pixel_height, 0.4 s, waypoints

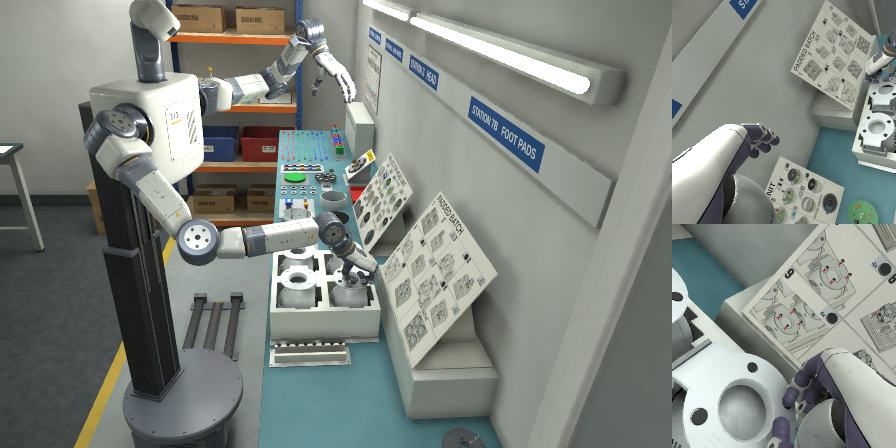R 94 770 1094, -4 100 -1, 97 4 25, 4, tips 18 33 107, 18 60 107, 7 43 74, -10 40 66, -22 40 59. L -5 357 1564, 0 100 0, -81 0 59, 96, tips 15 21 118, 21 -114 119, 4 -115 121, -13 -115 117, -28 -113 96. Base. Camera 929, 2 47 88, 100 -4 0

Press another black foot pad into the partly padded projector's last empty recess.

R356279179500500500501i499501502m500500500r500500500l500500500 L329096572t500500500i500499499m500499499r500501500l500500500 B500500500
